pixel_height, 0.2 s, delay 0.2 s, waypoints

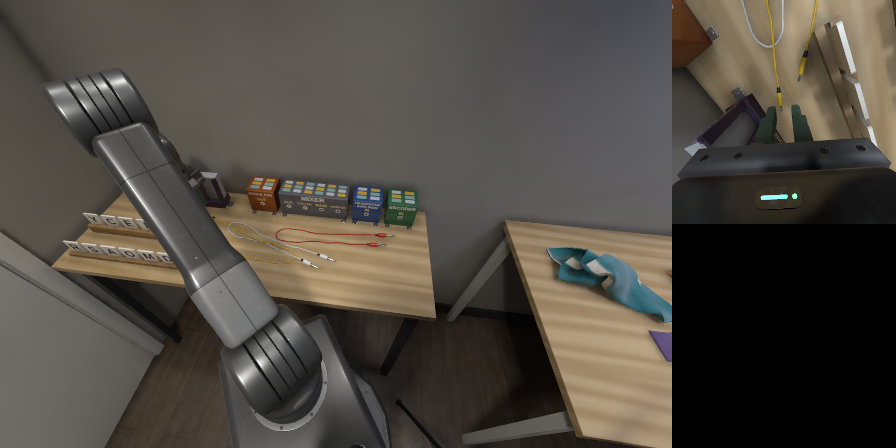R -455 637 650, 8 99 11, -52 13 -84, 20. Camera 721, 0 75 66, 100 0 0

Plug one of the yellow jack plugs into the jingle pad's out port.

R201203075501500500497
